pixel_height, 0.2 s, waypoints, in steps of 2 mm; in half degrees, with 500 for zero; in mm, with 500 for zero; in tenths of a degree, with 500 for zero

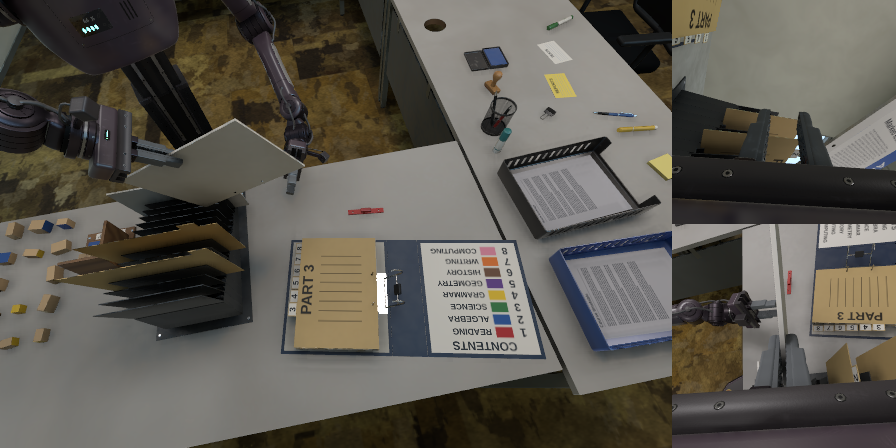R -320 450 372, 66 71 24, 16 18 -97, 4. L -156 700 475, 0 -16 -99, 29 -94 16, 26. Base. Camera 1616, -5 89 46, 100 5 0

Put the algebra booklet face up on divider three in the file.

R188151597508509486496 L291166478490487509500 B500500500
